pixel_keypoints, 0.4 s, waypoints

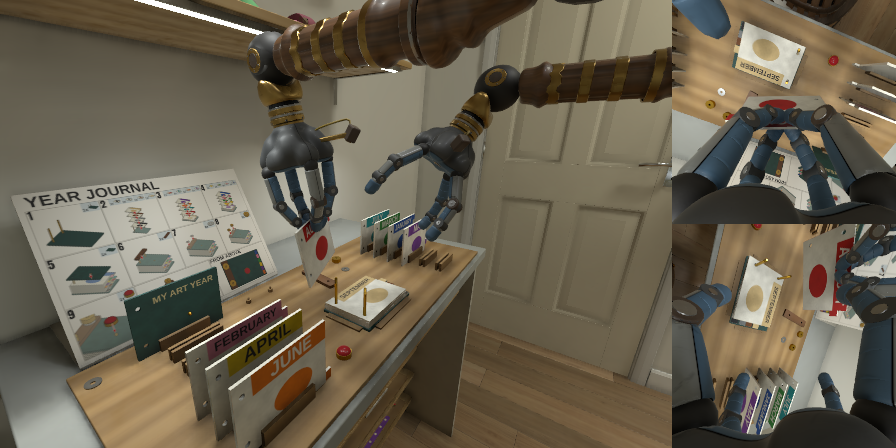R 136 -37 642, -60 77 21, -44 -53 72, 178, tips 0 -99 179, 99 0 179, 0 99 179, -99 0 179. L -44 -4 585, 21 93 29, 45 17 -88, 5, tips 0 12 178, 11 1 178, -1 -13 178, -12 -1 178. Base. Camera 1168, -1 -95 -30

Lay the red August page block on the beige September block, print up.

R603421532593529535529431458t500500500i499500500m500499500r501500501 L485396521516478540508480525t500487492i480498487m504518489r519504488 B500500500
